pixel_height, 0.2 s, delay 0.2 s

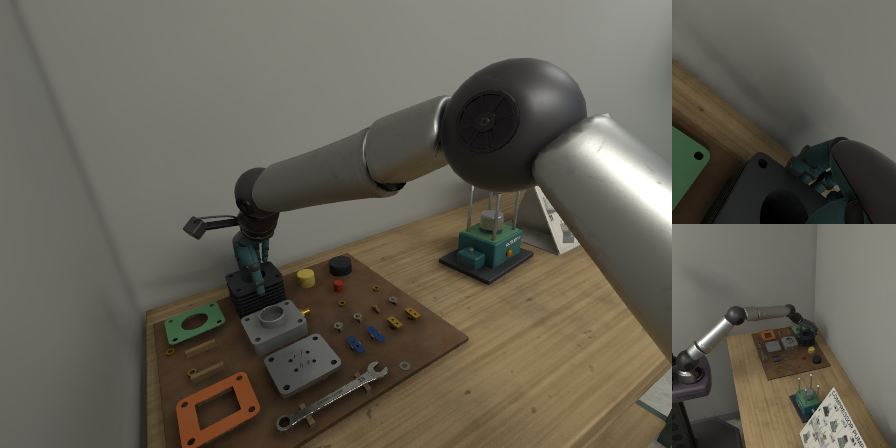R -200 351 567, 0 100 0, -52 0 86, 77, tips 15 2 125, 21 94 126, 4 94 125, -12 94 121, -27 90 109. Base. Camera 417, -3 40 92, 100 9 0

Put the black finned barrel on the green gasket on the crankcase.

R250269087500500500485t505560484i499467497m500481498r501491500l499500500 B500500500
